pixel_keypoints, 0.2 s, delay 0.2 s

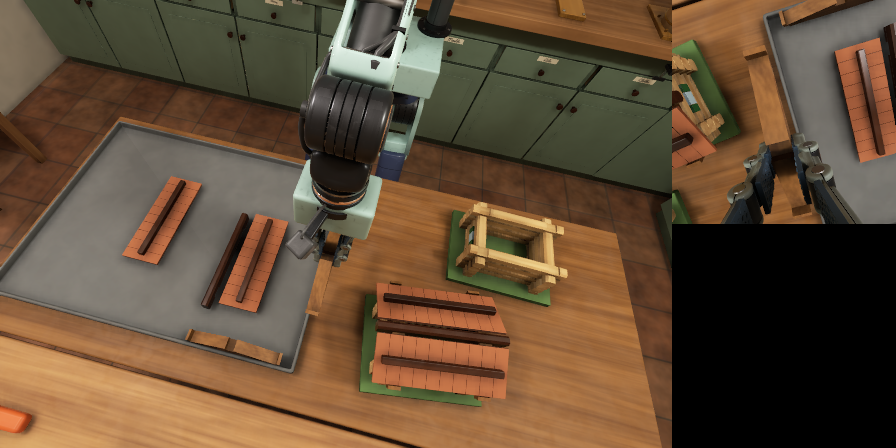R -11 47 543, -8 50 86, -97 -26 6, 19. Base. Camera 671, 8 -49 -87

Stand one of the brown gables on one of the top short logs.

R578442519563508517552504515 B500500500
